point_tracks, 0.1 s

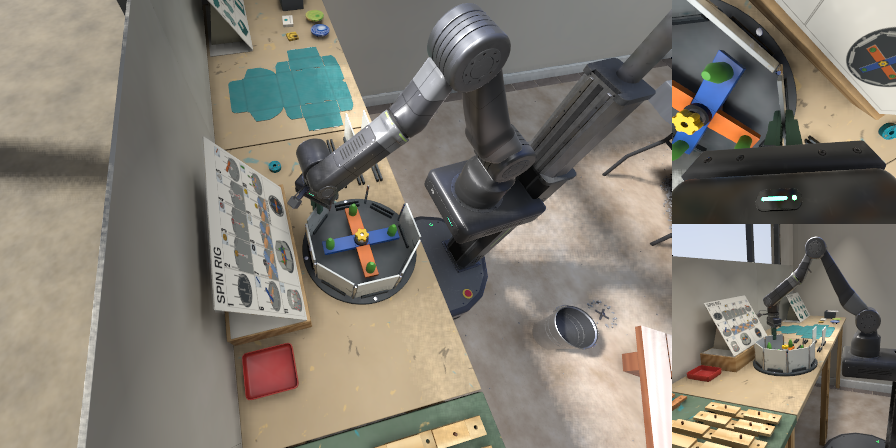R -54 -45 940, -2 47 88, -86 -46 23, 4. Base. Camera 917, 2 -47 -88
0: (315.4, 184.0, 0.834)
1: (320.3, 209.5, 0.937)
2: (313.4, 205.8, 0.943)
base: (0.000, 0.000, 0.000)

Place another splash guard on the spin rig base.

0: (315.3, 184.1, 0.835)
1: (322.4, 210.7, 0.936)
2: (311.2, 204.7, 0.945)
